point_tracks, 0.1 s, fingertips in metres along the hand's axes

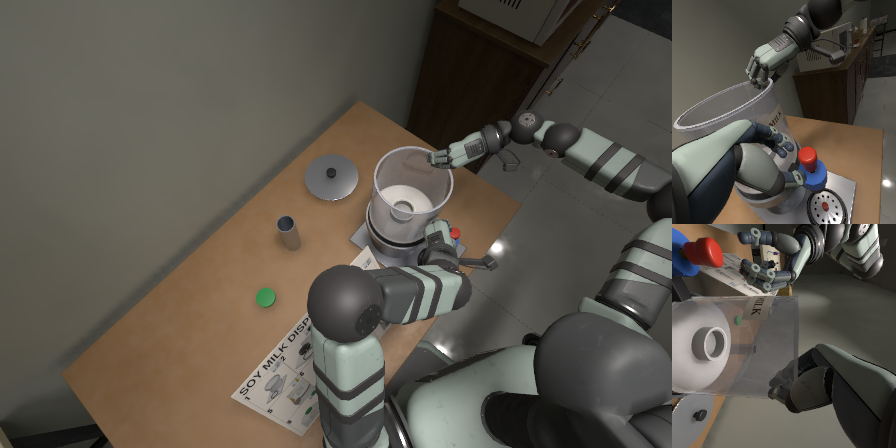R 237 -149 834, -58 0 81, -72 47 -51, 0, tips 11 31 104, 17 39 104, 1 44 105, -11 49 102. L 264 33 806, 50 15 85, 27 91 -32, 27, tips 13 -20 105, 20 -58 105, 5 -61 105, -8 -34 55. Base. Camera 1030, -3 -41 -91
0: (479.5, 153.2, 0.736)
1: (435.9, 159.7, 0.839)
2: (431.2, 162.9, 0.828)
3 thumb: (0.011, 0.031, 0.104)
4 index: (0.017, 0.039, 0.104)
5 middle: (0.001, 0.044, 0.105)
6 ring: (-0.011, 0.049, 0.102)
10: (435.2, 230.1, 0.704)
11: (452.2, 246.6, 0.798)
12: (444.5, 227.9, 0.814)
13 thumb: (0.013, -0.020, 0.105)
14 index: (0.020, -0.058, 0.105)
15 middle: (0.005, -0.061, 0.105)
16 ring: (-0.008, -0.034, 0.055)
base: (0.000, 0.000, 0.000)

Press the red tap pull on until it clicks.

0: (479.1, 153.0, 0.736)
1: (435.5, 159.5, 0.839)
2: (430.7, 162.6, 0.829)
3 thumb: (0.021, 0.069, 0.079)
4 index: (0.015, 0.016, 0.089)
5 middle: (0.004, 0.033, 0.098)
6 ring: (-0.009, 0.043, 0.099)
10: (434.7, 232.6, 0.694)
11: (446.4, 250.2, 0.794)
12: (442.5, 234.3, 0.805)
13 thumb: (0.013, -0.025, 0.105)
14 index: (0.020, -0.053, 0.105)
15 middle: (0.005, -0.056, 0.105)
